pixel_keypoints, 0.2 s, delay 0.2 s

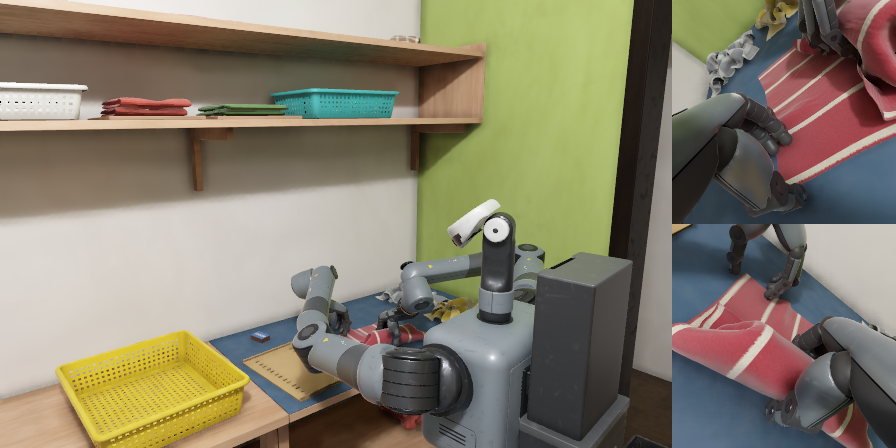R 159 359 1446, -1 97 25, -47 -23 85, 29, tips 17 24 124, 26 69 125, 6 71 125, -17 95 121. L -1 347 1520, -1 96 28, -77 17 -62, 45, tips 17 -16 123, 26 -78 125, 6 -77 124, -15 -78 121. Base. Camera 663, -2 -98 -20

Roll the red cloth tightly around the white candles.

R553621500555680503548672498t500500500i500500500m500498499r500500500 L501610504494665506507658500t500493500i499510500m500509500r500509500
